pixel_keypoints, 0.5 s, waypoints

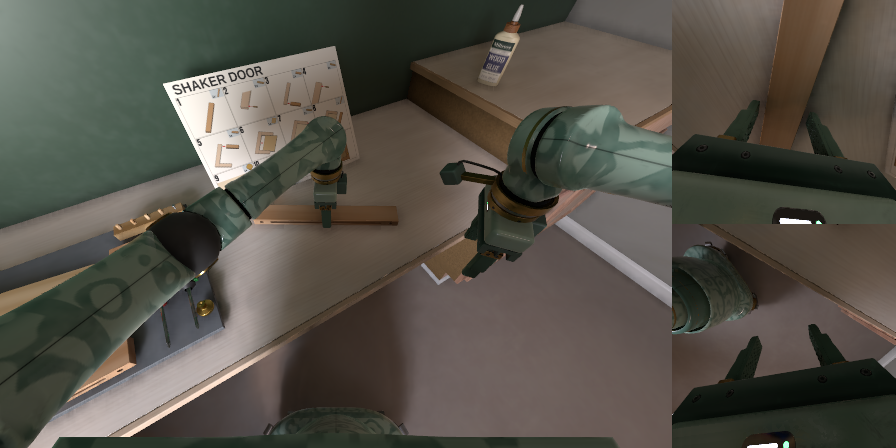R 230 46 425, 0 60 80, 34 -75 56, 66. L -22 -32 631, 0 60 80, 2 -80 60, 66. Base. Head 0 53. Camera 1270, 0 -60 -80

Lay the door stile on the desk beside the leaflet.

R674469500 L489433519491466516490505517 B500500500
